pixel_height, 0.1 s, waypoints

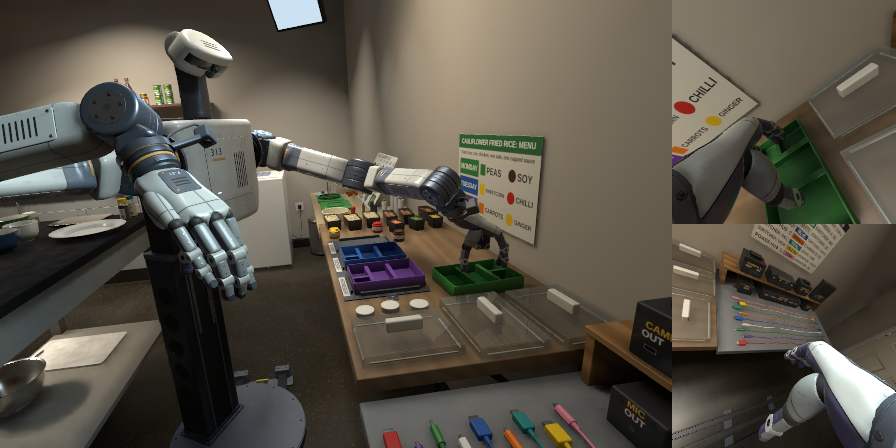R -167 170 411, 0 100 0, 83 0 -56, 96, tips 15 -12 123, 21 106 124, 4 106 125, -13 107 122, -28 104 102. L 328 342 782, 0 100 0, -98 0 -18, 82, tips 15 1 124, 24 -97 125, 6 -95 126, -10 -40 66, -21 -39 60. Base. Camera 400, -2 27 96, 100 7 0

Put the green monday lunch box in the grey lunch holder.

R213273231500500500500 L482268046500500500501t500501500i500502500m500500500r500500500l500500500 B500500500
